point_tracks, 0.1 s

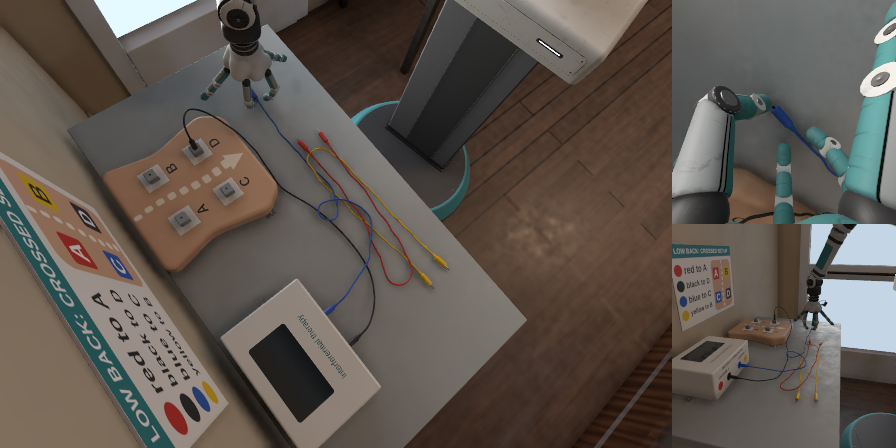R -208 -334 892, -11 29 95, 57 80 -18, 53, tips 0 -34 147, 113 -37 129, 20 28 147, -21 28 147, -111 -36 131. Base. Camera 804, 11 -28 -95
0: (245.4, 54.6, 0.777)
1: (244.3, 79.3, 0.898)
2: (259.5, 100.7, 0.885)
3: (0.000, -0.034, 0.147)
4: (0.113, -0.037, 0.129)
5: (0.020, 0.028, 0.147)
6: (-0.021, 0.028, 0.147)
7: (-0.111, -0.036, 0.131)
base: (0.000, 0.000, 0.000)

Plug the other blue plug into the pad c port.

0: (245.9, 56.8, 0.784)
1: (244.6, 80.9, 0.905)
2: (259.8, 102.3, 0.892)
4: (0.112, -0.036, 0.130)
6: (-0.020, 0.028, 0.146)
7: (-0.114, -0.037, 0.128)
